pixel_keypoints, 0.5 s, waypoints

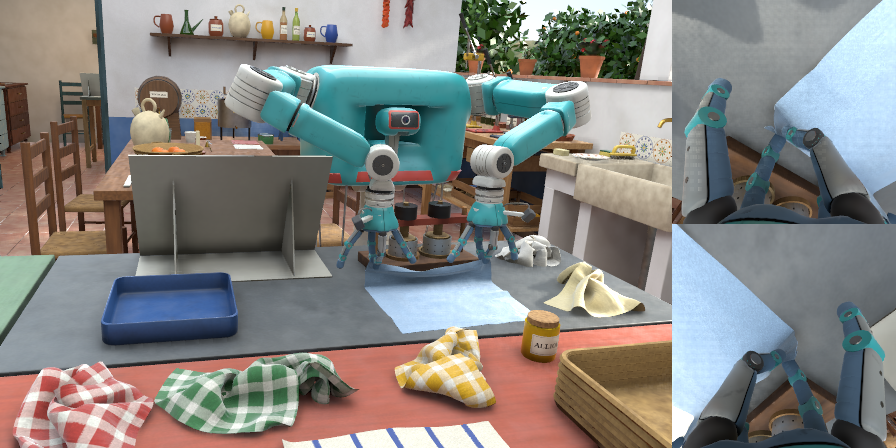R 83 81 1213, -4 96 27, -24 -27 93, 0, tips 0 -6 123, 75 0 122, 0 7 124, -84 0 118. L 330 74 1278, -2 98 22, 24 22 -95, 0, tips 0 6 124, 75 0 122, 0 -6 124, -81 0 120. Base. Camera 452, 4 -96 -26

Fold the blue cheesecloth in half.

R549455460547543457544540458t500530475i500500500m500459457r499500499 L660450466661535457655531463t500468473i500500500m500540458r496500497 B500500500
